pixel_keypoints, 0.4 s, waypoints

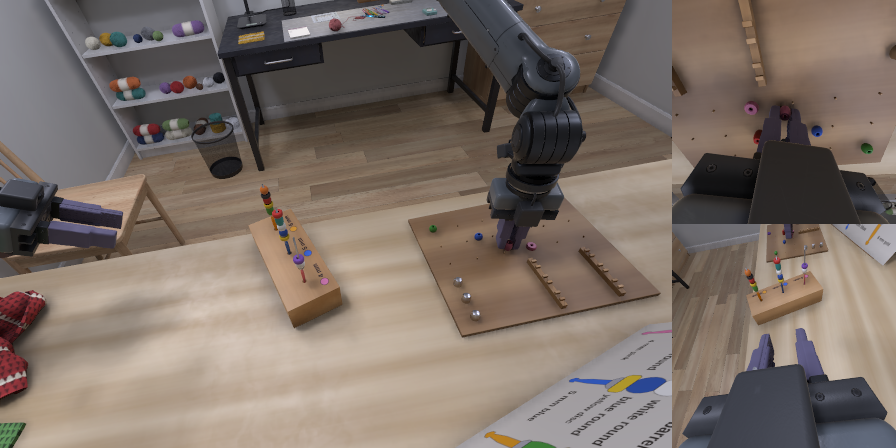R -325 6 498, 88 18 44, 22 67 -71, 30. L 309 27 622, 10 70 70, -98 -3 17, 12. Base. Camera 512, -10 -70 -70

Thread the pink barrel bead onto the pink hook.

R166481500 L693425467666507470678508473 B500500500
